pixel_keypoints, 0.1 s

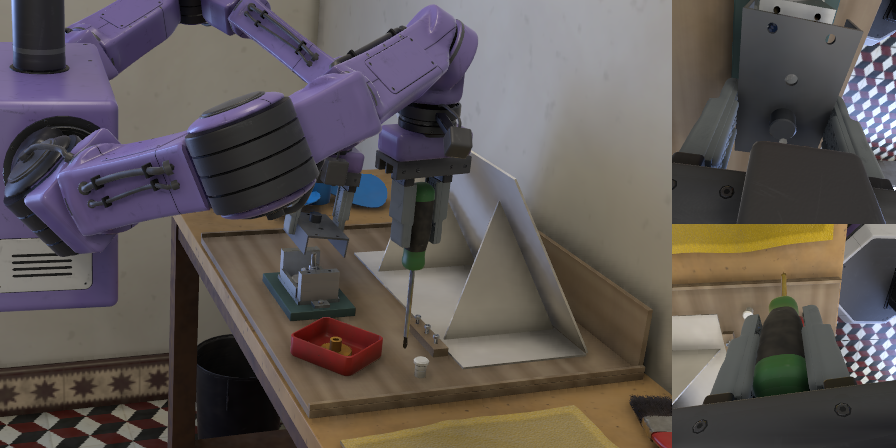R 91 9 1217, -7 94 35, -89 10 -45, 30. L -32 3 1593, -20 93 30, -93 -8 -37, 63. Base. Camera 1486, 7 -94 -34

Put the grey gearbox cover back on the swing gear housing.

R588357501585508495571510506 L493390501454502502500507500 B500500500
